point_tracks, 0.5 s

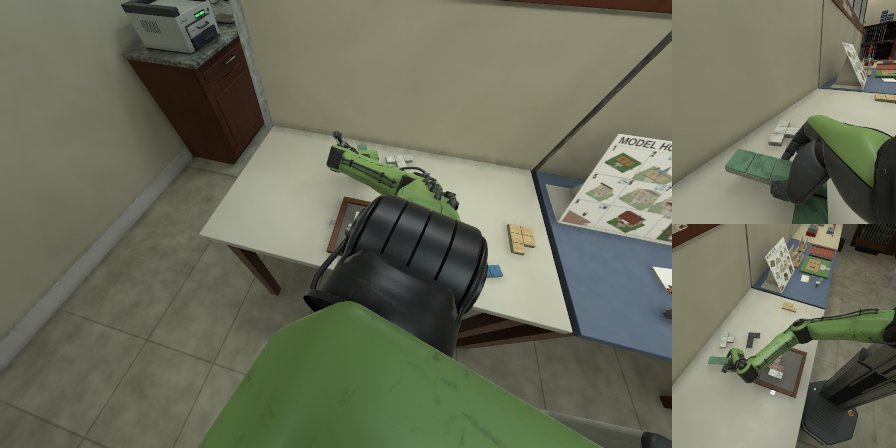R 114 -250 885, 1 -11 99, 99 -10 -3, 18, tips 14 23 124, 14 69 125, 7 44 65, -10 41 57. Base. Head -59 58. Camera 683, 0 -53 -85
0: (368.0, 153.7, 0.766)
1: (359.1, 160.2, 0.885)
2: (368.8, 159.2, 0.884)
3: (0.014, 0.023, 0.124)
4: (0.014, 0.069, 0.125)
5: (0.007, 0.044, 0.065)
6: (-0.010, 0.041, 0.057)
base: (0.000, 0.000, 0.000)
head: (-1.038, 1.008)

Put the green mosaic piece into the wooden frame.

0: (371.6, 141.6, 0.775)
1: (355.6, 151.5, 0.886)
2: (360.0, 148.2, 0.891)
3: (0.017, 0.052, 0.115)
4: (0.019, 0.042, 0.115)
5: (0.007, 0.045, 0.063)
